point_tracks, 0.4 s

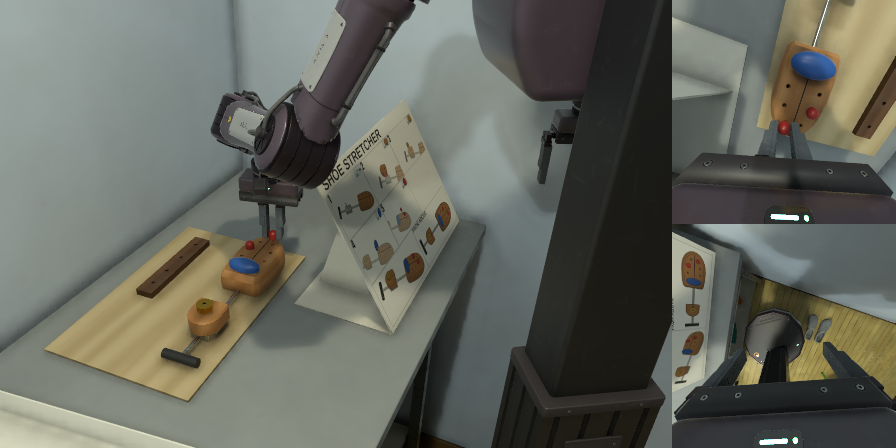R 431 -84 1137, -1 85 52, 100 3 -2, 110. L -122 14 1220, -2 85 52, -98 -12 16, 17. Camera 734, 2 -85 -52
0: (589.7, 113.0, 1.074)
1: (538.5, 175.0, 1.138)
2: (611.4, 177.1, 1.135)
10: (269.8, 174.8, 1.157)
11: (262.8, 229.1, 1.222)
12: (281.1, 231.4, 1.217)

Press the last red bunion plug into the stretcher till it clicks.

0: (589.6, 113.0, 1.074)
1: (538.4, 175.0, 1.138)
2: (611.3, 177.0, 1.135)
10: (269.1, 175.7, 1.159)
11: (266.2, 230.3, 1.223)
12: (276.4, 231.6, 1.220)
